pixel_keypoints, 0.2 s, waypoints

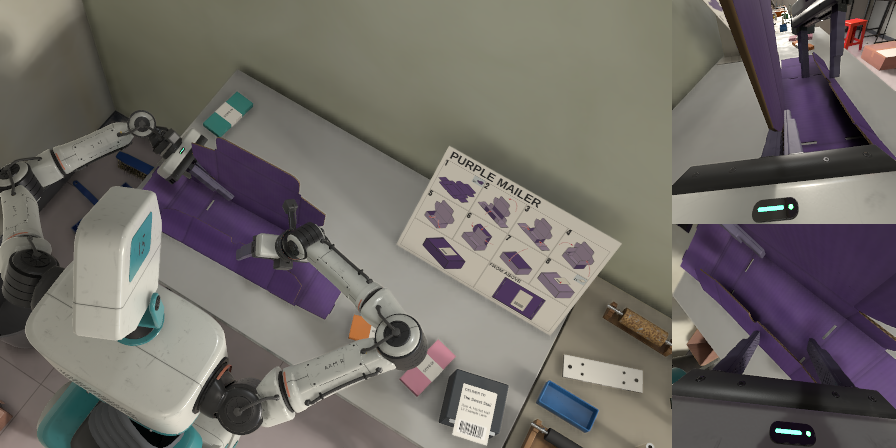R -175 76 1772, -45 16 88, 89 12 43, 89. L -255 -73 1826, 74 61 30, -48 78 -41, 2. Base. Camera 1686, 9 -41 -91

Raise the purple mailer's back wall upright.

R445540507401545505447553508 L355407501392457502396451501 B500500500
